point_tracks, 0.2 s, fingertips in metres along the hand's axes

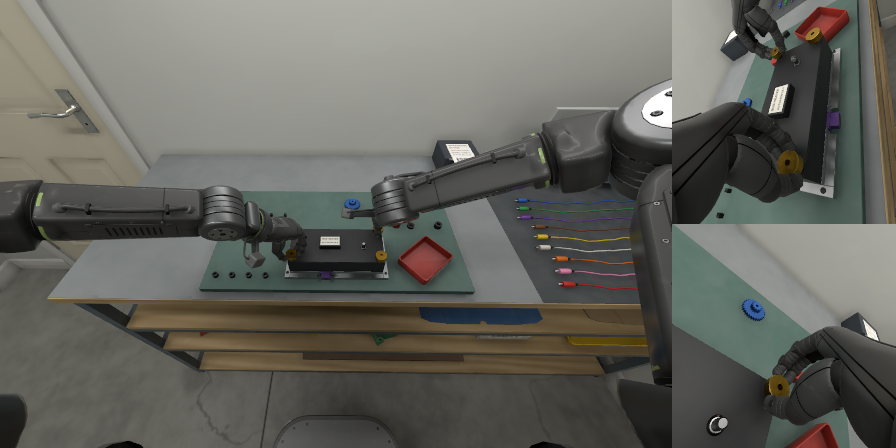R 100 9 614, 1 66 75, 17 -74 65, 19, tips 13 24 104, 20 55 105, 5 56 105, -9 34 52, -18 34 47. L -99 66 567, -2 67 74, -78 45 -44, 18, tips 11 -23 104, 21 -54 106, 5 -55 105, -8 -34 52, -17 -33 47. Base. Head 0 49. Camera 562, 0 -66 -75
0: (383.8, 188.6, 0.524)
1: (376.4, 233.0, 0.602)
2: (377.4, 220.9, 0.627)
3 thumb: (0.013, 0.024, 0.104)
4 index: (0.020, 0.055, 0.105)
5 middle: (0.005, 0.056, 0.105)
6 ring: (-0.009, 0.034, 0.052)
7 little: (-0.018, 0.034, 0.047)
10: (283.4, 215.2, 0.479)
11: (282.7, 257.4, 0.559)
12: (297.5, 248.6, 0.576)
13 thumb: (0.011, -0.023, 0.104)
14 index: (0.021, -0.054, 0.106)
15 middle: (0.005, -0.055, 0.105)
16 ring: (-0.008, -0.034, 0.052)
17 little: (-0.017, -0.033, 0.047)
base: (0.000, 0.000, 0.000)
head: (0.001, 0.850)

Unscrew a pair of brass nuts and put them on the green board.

0: (384.4, 188.9, 0.523)
1: (379.5, 230.4, 0.606)
2: (374.9, 223.3, 0.621)
3 thumb: (0.013, 0.037, 0.100)
4 index: (0.019, 0.050, 0.104)
5 middle: (0.005, 0.049, 0.103)
6 ring: (-0.009, 0.034, 0.050)
7 little: (-0.018, 0.033, 0.045)
10: (283.0, 214.8, 0.476)
11: (288.4, 256.2, 0.559)
12: (293.2, 247.9, 0.574)
13 thumb: (0.015, -0.037, 0.100)
14 index: (0.019, -0.044, 0.103)
15 middle: (0.005, -0.047, 0.102)
16 ring: (-0.008, -0.034, 0.051)
17 little: (-0.017, -0.033, 0.045)
head: (0.000, 0.850)
